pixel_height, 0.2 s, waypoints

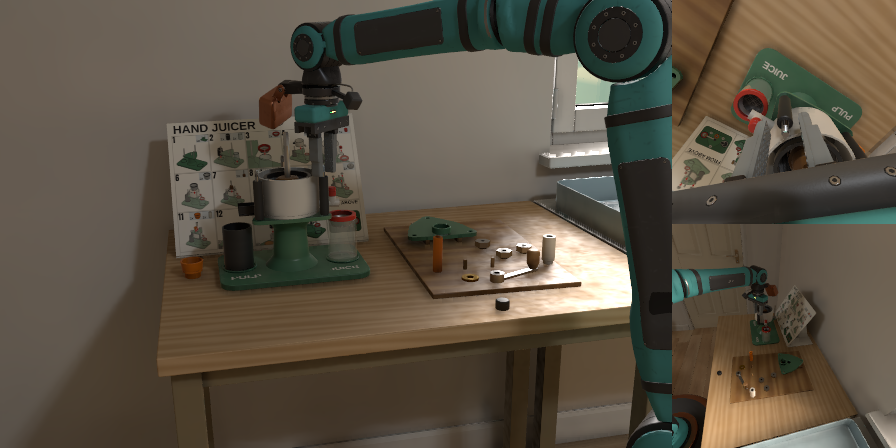R -31 292 1341, 0 100 0, -57 0 -82, 32. Camera 505, -1 29 96, 100 3 0

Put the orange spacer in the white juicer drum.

R339152241500510500500
